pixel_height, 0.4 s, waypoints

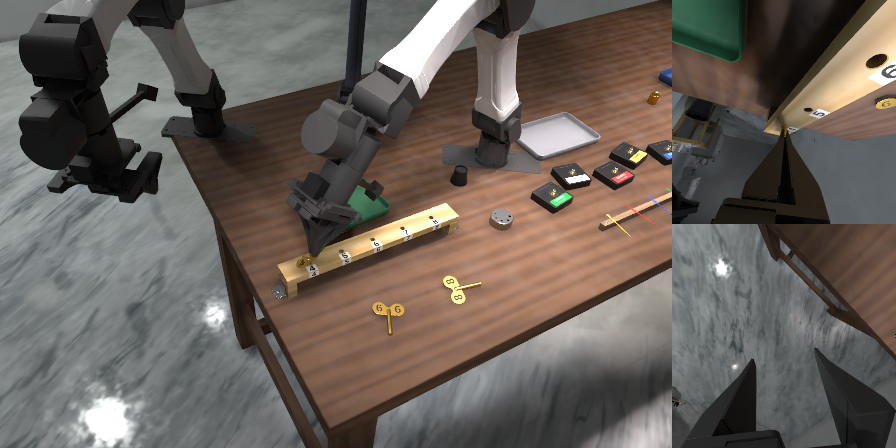R -310 547 646, 0 100 3, 99 1 -17, 75. L -20 612 572, -48 77 -42, 66 0 -76, 1. Camera 674, 1 70 72, 100 -2 0

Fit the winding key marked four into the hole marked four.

R130183127 L315249061501500500523
